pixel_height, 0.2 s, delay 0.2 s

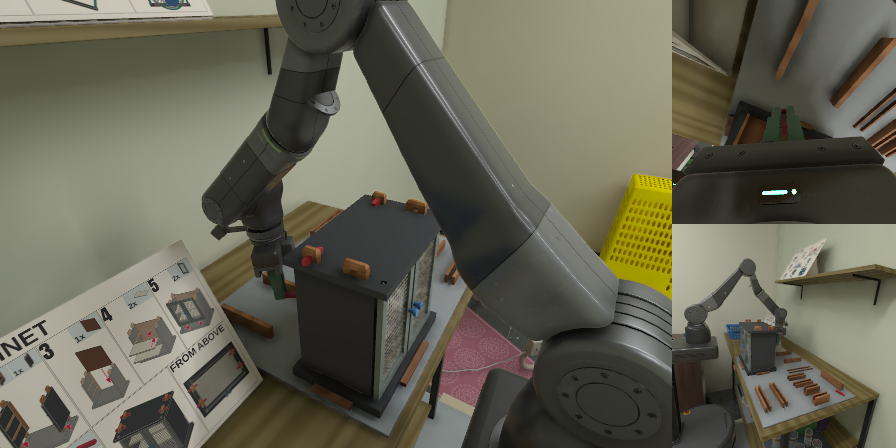R -118 491 631, 11 99 -2, 0 2 100, 7. Base. Camera 614, -1 48 88, 100 2 0

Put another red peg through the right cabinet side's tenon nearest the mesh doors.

R282244212500471498493 B500500500
